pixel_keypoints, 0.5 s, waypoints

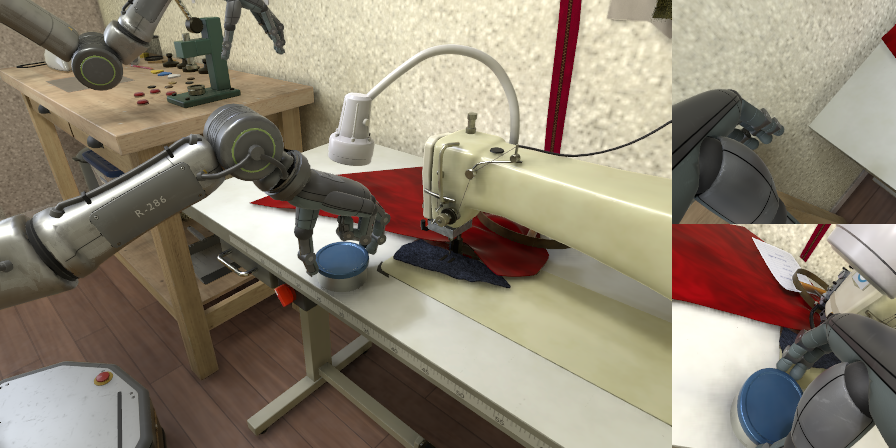R 9 43 667, 11 84 53, 87 -34 36, 79, tips 17 5 148, 28 102 149, 8 102 149, -12 51 67, -26 50 61. L -201 -422 1072, 4 87 50, -92 23 -33, 114, tips 18 13 147, 25 -124 148, 5 -124 149, -15 -125 145, -33 -123 122. Camera 414, -4 -87 -50

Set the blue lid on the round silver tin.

R503436510483556507530531503t501514500i499491500m500497500r500500500l501499500 L410158500
